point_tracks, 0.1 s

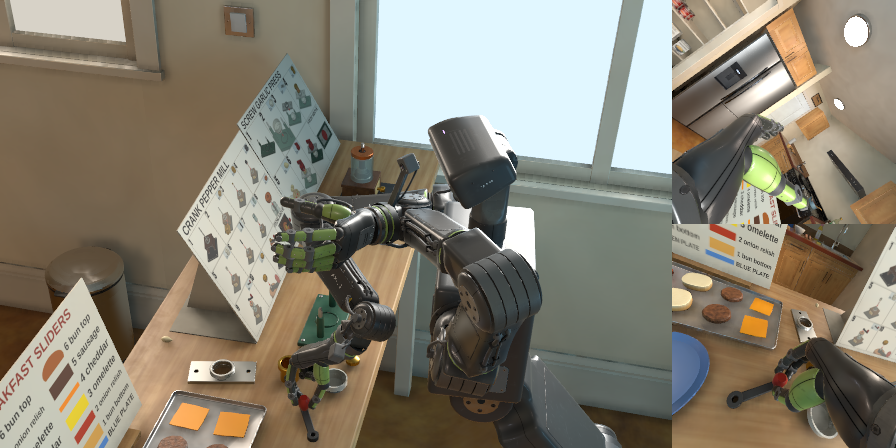R -58 332 1754, -13 93 35, -89 -26 37, 14, tips 15 32 124, 24 62 126, 6 60 124, -10 40 63, -21 39 57. L -74 -4 1352, -98 -16 -7, 2 -48 88, 96, tips 15 12 123, 21 -106 124, 4 -106 125, -13 -107 122, -28 -104 102. Base. Camera 1291, 1 -83 -56
0: (311.5, 342.5, 1.712)
1: (312.1, 401.5, 1.748)
2: (296.2, 395.5, 1.761)
3: (0.015, 0.032, 0.124)
4: (0.024, 0.062, 0.126)
5: (0.006, 0.060, 0.124)
6: (-0.010, 0.040, 0.063)
7: (-0.021, 0.039, 0.057)
10: (365.3, 233.7, 1.360)
11: (287.0, 201.7, 1.403)
12: (281.5, 240.0, 1.302)
13: (0.015, 0.012, 0.123)
14: (0.021, -0.106, 0.124)
15: (0.004, -0.106, 0.125)
16: (-0.013, -0.107, 0.122)
17: (-0.028, -0.104, 0.102)
base: (0.000, 0.000, 0.000)

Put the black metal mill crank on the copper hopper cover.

0: (312.2, 332.8, 1.711)
1: (309.4, 390.9, 1.749)
2: (300.1, 387.4, 1.757)
3: (0.016, 0.045, 0.121)
4: (0.022, 0.054, 0.123)
5: (0.006, 0.056, 0.123)
6: (-0.010, 0.040, 0.061)
7: (-0.020, 0.039, 0.054)
10: (365.2, 233.7, 1.360)
11: (287.0, 201.7, 1.403)
12: (281.5, 239.9, 1.302)
